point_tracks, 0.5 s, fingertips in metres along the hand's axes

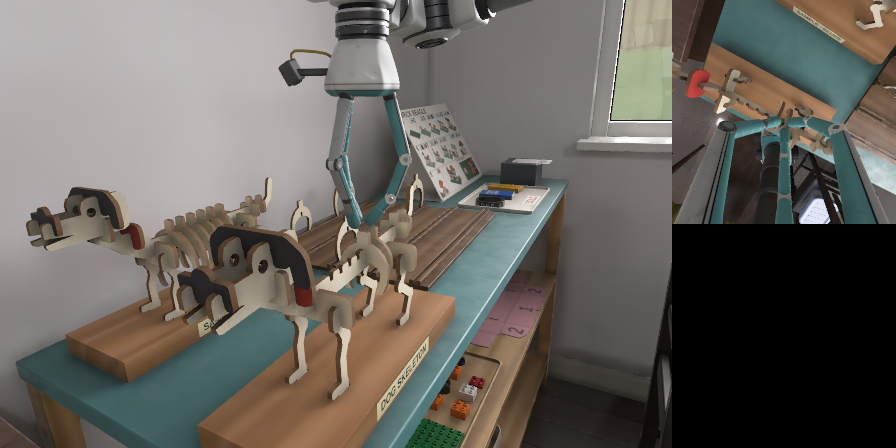R 30 -10 559, 1 96 29, 56 -24 79, 10, tips 0 -12 201, 9 7 201, -9 6 201. Base. Camera 342, -5 -96 -29
0: (360.2, 115.6, 0.524)
1: (352.9, 217.4, 0.547)
2: (365.3, 212.0, 0.571)
3 thumb: (0.000, -0.012, 0.201)
4 index: (0.009, 0.007, 0.201)
5 middle: (-0.009, 0.006, 0.201)
base: (0.000, 0.000, 0.000)

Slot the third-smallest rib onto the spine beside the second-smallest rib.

0: (335.3, 110.3, 0.638)
1: (324.3, 194.9, 0.661)
2: (348.3, 190.8, 0.684)
3 thumb: (0.000, -0.018, 0.199)
4 index: (0.015, 0.009, 0.199)
5 middle: (-0.016, 0.010, 0.200)
